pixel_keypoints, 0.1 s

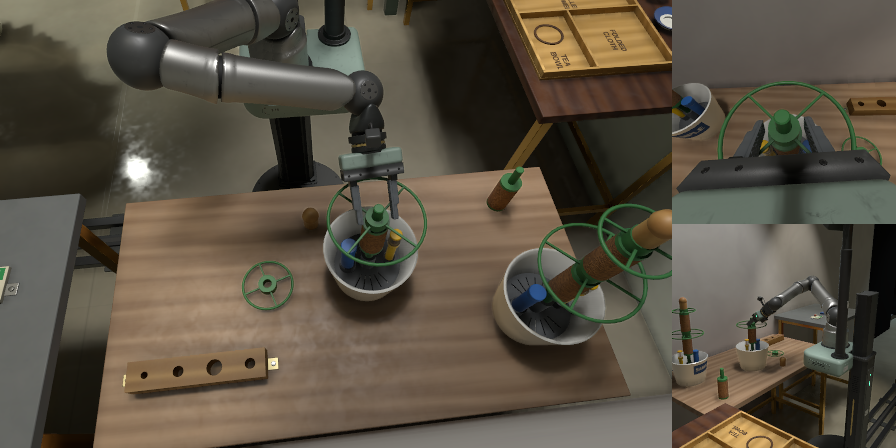R 78 -17 779, 14 97 20, -98 16 -9, 56. Camera 980, 1 -45 -89

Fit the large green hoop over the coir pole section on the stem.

R532390499
